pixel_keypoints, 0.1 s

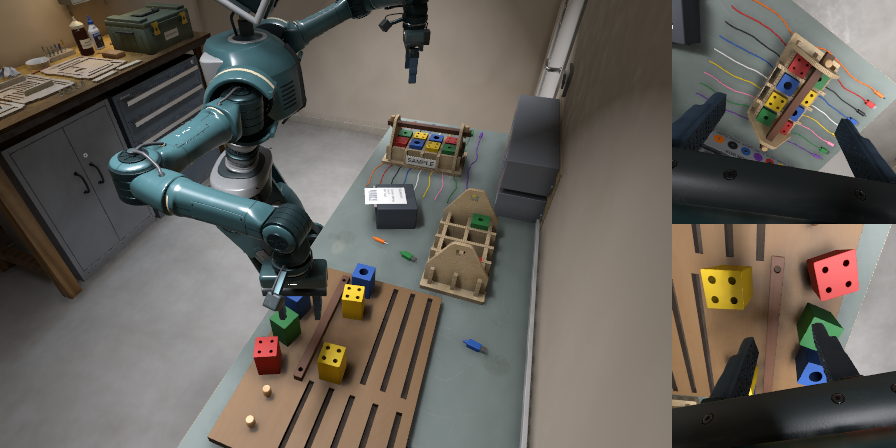R -67 166 761, 4 76 65, -100 1 5, 55. L 219 -450 1194, 3 76 65, 5 -65 76, 110. Base. Camera 1599, -3 -76 -65

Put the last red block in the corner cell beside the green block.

R431587486460650490420652486 L576206500 B500500500
